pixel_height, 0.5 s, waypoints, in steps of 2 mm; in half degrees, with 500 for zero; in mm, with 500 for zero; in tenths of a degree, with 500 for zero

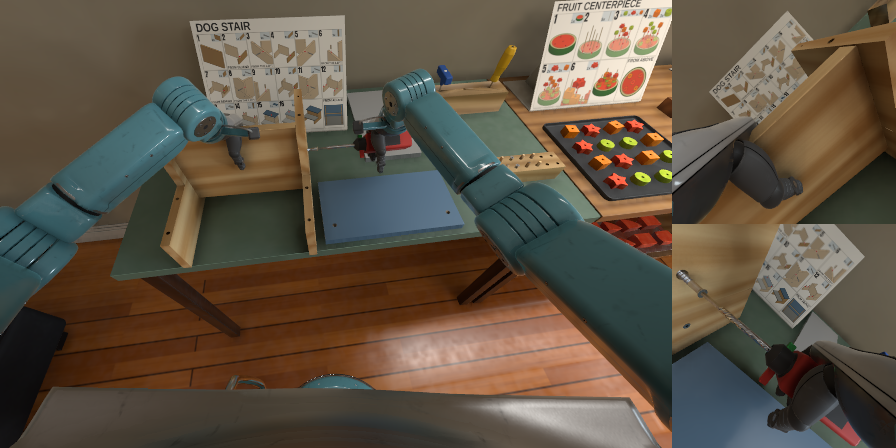R 94 472 507, 0 99 -17, -13 17 98, 6, tips 7 18 125, 20 42 107, 5 34 98. L -216 433 477, 1 100 3, 12 3 -99, 11, tips 14 -23 124, 21 -49 125, 4 -49 124. Base. Camera 1367, 0 83 56, 100 0 0

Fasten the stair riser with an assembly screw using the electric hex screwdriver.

R369159449499499497494t504527497i499491494m500494494 L242160462497501501489t506455479i497529481m501515491 B500500500
